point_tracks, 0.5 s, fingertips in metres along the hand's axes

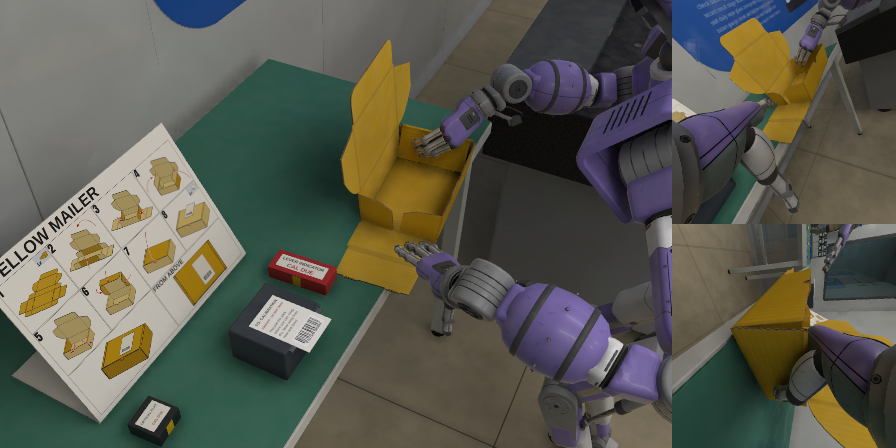R 196 -170 1593, -70 27 66, -41 60 -69, 25, tips 13 27 124, 20 67 125, 4 67 125, -13 68 121. L 173 127 1237, -5 60 80, 35 76 -55, 96, tips 4 12 121, 27 -143 97, 4 -153 102, -18 -147 95. Base. Camera 1821, -1 -72 -69
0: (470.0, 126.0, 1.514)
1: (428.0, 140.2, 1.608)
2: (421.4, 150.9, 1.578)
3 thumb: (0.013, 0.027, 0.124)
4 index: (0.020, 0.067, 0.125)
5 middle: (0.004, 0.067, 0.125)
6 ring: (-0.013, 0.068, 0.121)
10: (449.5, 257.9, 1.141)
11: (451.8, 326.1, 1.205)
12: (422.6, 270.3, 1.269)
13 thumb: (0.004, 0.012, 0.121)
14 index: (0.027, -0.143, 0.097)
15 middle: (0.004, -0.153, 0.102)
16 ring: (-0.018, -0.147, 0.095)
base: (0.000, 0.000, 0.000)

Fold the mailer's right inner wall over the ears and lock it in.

0: (470.1, 125.6, 1.513)
1: (426.9, 141.7, 1.602)
2: (422.6, 148.6, 1.582)
3 thumb: (0.013, 0.031, 0.123)
4 index: (0.020, 0.064, 0.124)
5 middle: (0.004, 0.066, 0.124)
6 ring: (-0.012, 0.067, 0.121)
10: (449.5, 257.9, 1.141)
11: (451.7, 326.1, 1.205)
12: (422.6, 270.3, 1.269)
16 ring: (-0.018, -0.148, 0.095)
